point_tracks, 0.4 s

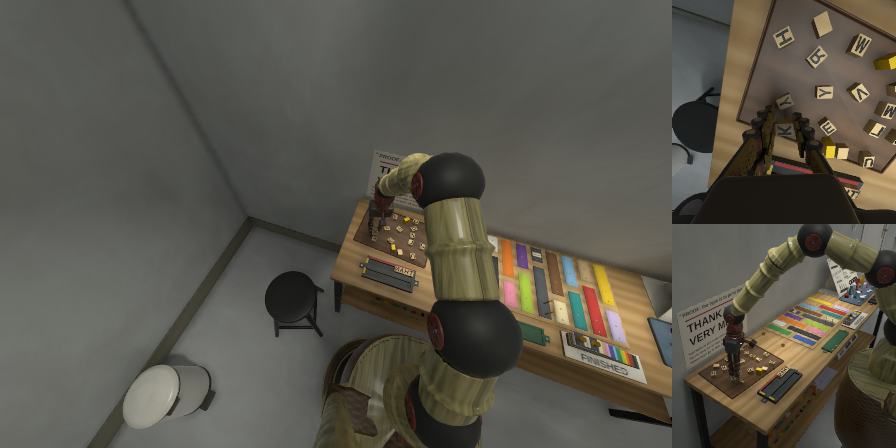R 180 16 1031, -1 53 85, 100 1 0, 25. Base. Camera 955, 0 -54 -84
0: (378.5, 211.6, 0.929)
1: (369.2, 226.4, 1.031)
2: (378.9, 226.5, 1.031)
base: (0.000, 0.000, 0.000)

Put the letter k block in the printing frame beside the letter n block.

0: (389.8, 233.2, 0.872)
1: (381.3, 249.5, 0.966)
2: (386.6, 244.3, 0.980)
